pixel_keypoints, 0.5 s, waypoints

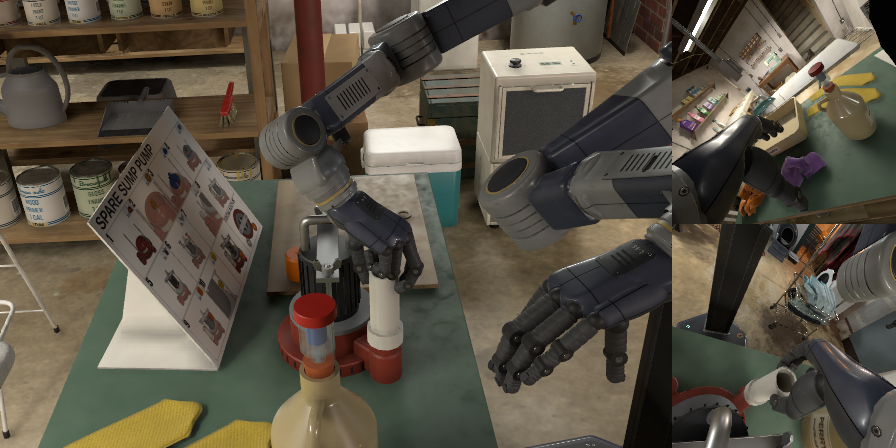R 67 75 1069, 5 86 51, 94 13 -32, 35, tips 15 21 124, 24 71 126, 7 71 125, -10 40 64, -21 39 58. L 203 130 697, -20 90 38, 96 10 26, 96, tips 15 12 123, 21 -106 124, 4 -106 125, -13 -107 122, -28 -104 102. Base. Camera 789, -5 -86 -51

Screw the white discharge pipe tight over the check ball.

R545466502543566509551590494t502522494i499489497m500489497r500500494l501501495 L765536501776716502664707502 B500500500
